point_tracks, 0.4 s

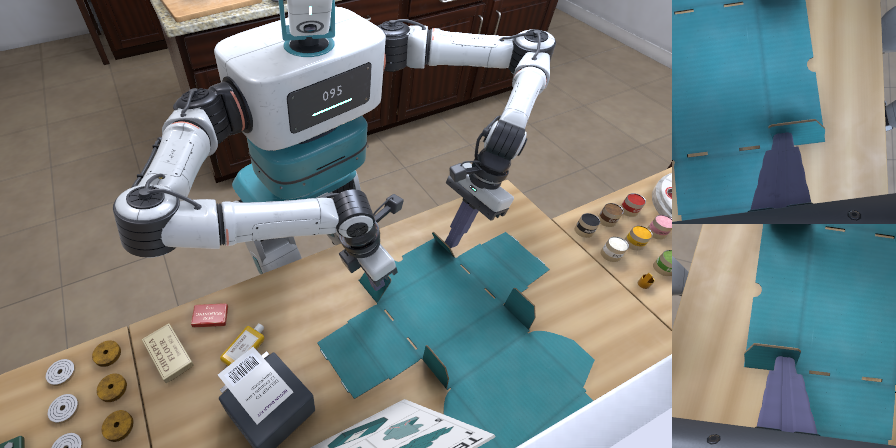R 85 121 921, 23 53 82, 52 64 -56, 0. L 259 37 992, -21 74 63, -55 -63 55, 0. Base. Camera 826, -1 -66 -75
0: (366.1, 253.9, 0.823)
1: (373.3, 278.0, 0.927)
2: (378.9, 284.9, 0.916)
10: (473.6, 197.4, 0.915)
11: (448.6, 236.7, 0.997)
12: (454.9, 242.5, 0.986)
base: (0.000, 0.000, 0.000)

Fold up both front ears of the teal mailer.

0: (369.3, 263.0, 0.851)
1: (382.6, 280.2, 0.956)
2: (388.3, 287.0, 0.945)
10: (467.6, 210.8, 0.938)
11: (437.9, 249.4, 1.010)
12: (444.1, 255.6, 0.998)
